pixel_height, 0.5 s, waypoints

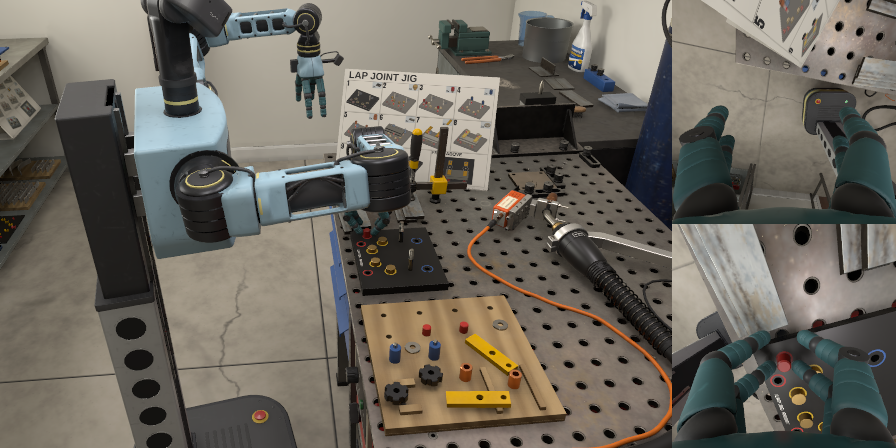R 66 740 1182, 2 100 9, 99 0 -17, 27, tips 19 -22 131, 19 21 131, -19 17 129, -19 -17 129. L -74 570 1526, 0 100 0, 27 0 -96, 112, tips 19 66 131, 19 -66 131, -19 -66 131, -19 66 131. Base. Camera 777, -1 53 85, 100 1 0

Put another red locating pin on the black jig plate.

R370219070500500500501t500500500i500500500m500505502r500496502 L310103207500500500500 B500500500
